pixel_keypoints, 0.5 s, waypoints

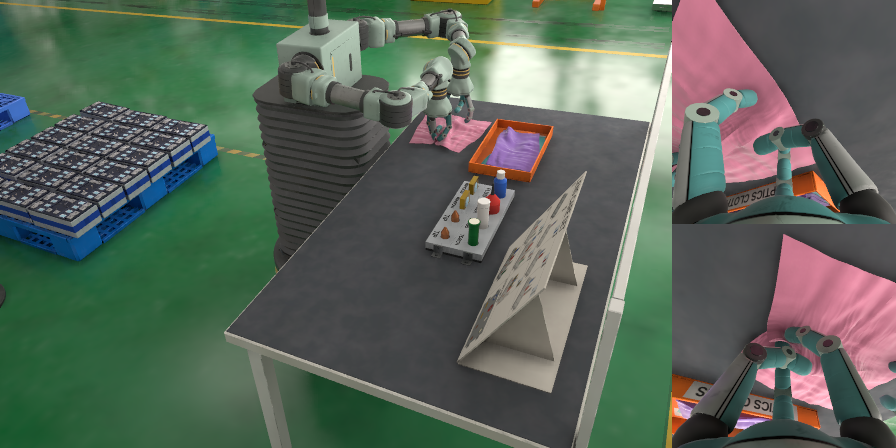R 345 -296 2036, 9 81 58, 52 -53 67, 11, tips 0 23 114, 9 5 147, -7 2 146. L 447 -395 2167, 8 81 58, 51 -53 68, 58, tips 0 -25 111, 38 -21 146, -37 -21 146. Base. Camera 990, -9 -81 -58

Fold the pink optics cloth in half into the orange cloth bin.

R600321500598372502601368498t500500498i497499498m502502499 L622292501624333499618343504t500500499i489504504m508504505
